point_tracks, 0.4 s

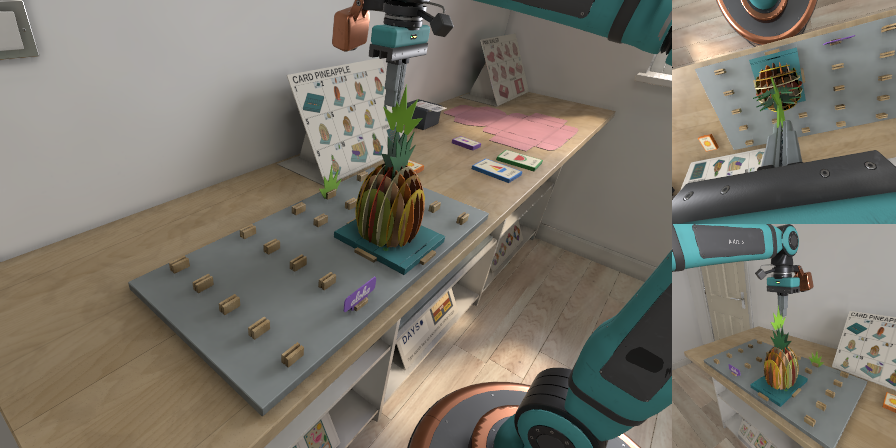R 102 -227 751, -6 84 53, -65 37 -66, 1. Camera 520, 6 -84 -53
0: (401.5, 24.8, 0.687)
1: (394.7, 96.6, 0.758)
2: (388.2, 98.6, 0.744)

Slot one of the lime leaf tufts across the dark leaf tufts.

0: (400.8, 28.4, 0.689)
1: (394.1, 99.6, 0.760)
2: (387.8, 101.6, 0.747)
